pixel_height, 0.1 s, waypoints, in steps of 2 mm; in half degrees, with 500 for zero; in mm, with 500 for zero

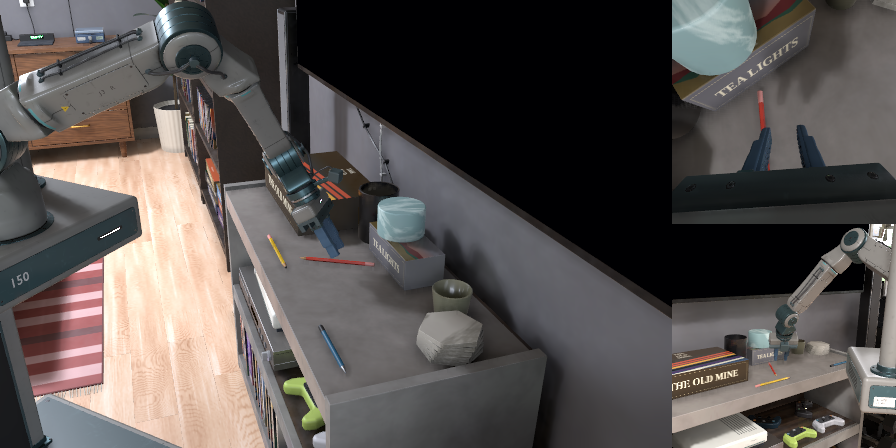R -3 608 1217, 48 87 -13, -25 -1 -97, 31. Camera 1342, 0 41 91, 100 0 0

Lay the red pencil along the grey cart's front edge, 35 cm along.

R336243363500495498499
